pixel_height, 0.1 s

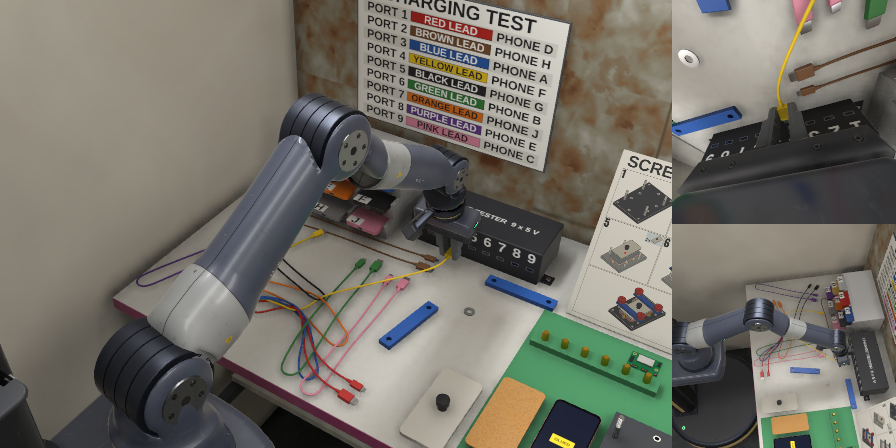R 198 938 1099, 15 97 21, -83 1 56, 15. Base. Camera 980, -1 62 78, 100 2 0

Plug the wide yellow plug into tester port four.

R450249042500500500485 B500500500
